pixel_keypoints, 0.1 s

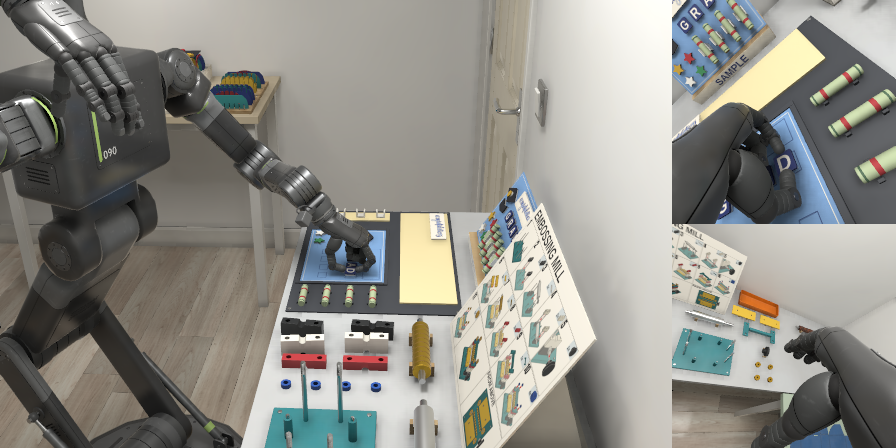R -288 -131 900, 2 90 44, 89 18 -41, 96, tips 15 -12 123, 21 106 124, 4 106 125, -13 107 122, -28 104 102. L 33 106 1638, 3 90 43, -100 -1 9, 10, tips 17 -29 107, 18 -63 108, 6 -45 63, -11 -43 56, -22 -42 51. Base. Camera 818, -2 -90 -44

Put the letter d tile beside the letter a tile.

R243182500 L513501502509575501519575502t500490495i502512494m500500500r500500500l500500500 B500500500
